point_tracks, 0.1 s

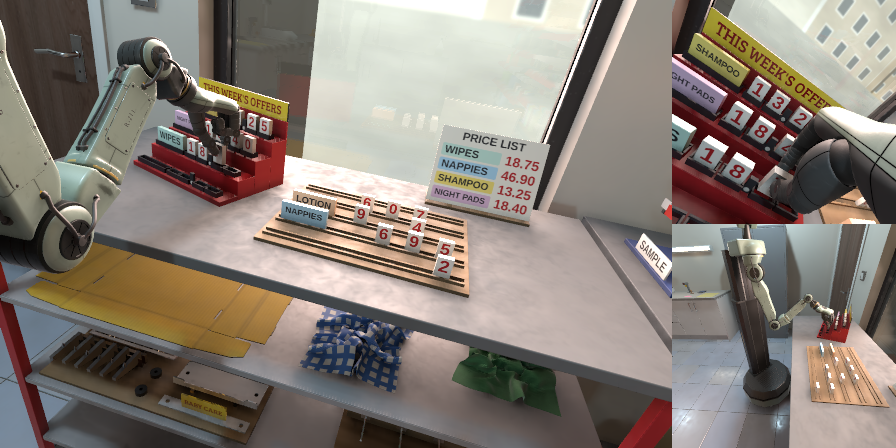R -272 -181 944, 0 76 65, 63 -50 59, 0, tips 19 43 149, 22 70 150, 8 53 78, -13 51 69. Base. Camera 1269, 14 -88 -46
0: (207.5, 95.0, 0.866)
1: (214.5, 146.7, 0.938)
2: (221.3, 143.3, 0.950)
3: (0.019, 0.043, 0.149)
4: (0.022, 0.070, 0.150)
5: (0.008, 0.053, 0.078)
6: (-0.013, 0.051, 0.069)
base: (0.000, 0.000, 0.000)

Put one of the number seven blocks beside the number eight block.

0: (207.4, 100.3, 0.871)
1: (214.5, 151.3, 0.943)
2: (221.3, 147.9, 0.955)
3: (0.021, 0.050, 0.147)
4: (0.022, 0.064, 0.148)
